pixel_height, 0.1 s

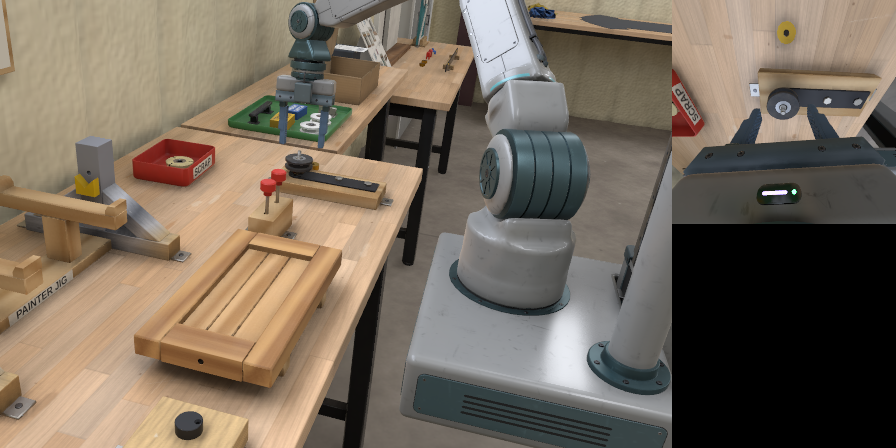R -35 416 1230, -2 99 -17, 99 0 -13, 66. Base. Camera 514, 3 44 90, 100 -8 0

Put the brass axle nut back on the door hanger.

R308130104506483500500 B500500500
